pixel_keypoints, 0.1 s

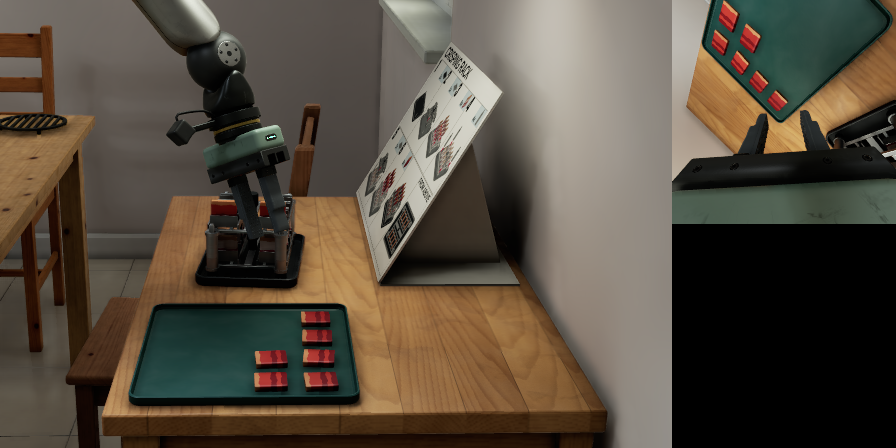R -90 3 1380, 29 96 4, -69 18 70, 41. Base. Camera 564, 2 -95 -31

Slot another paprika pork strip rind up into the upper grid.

R395396472442522475416532480 B500500500
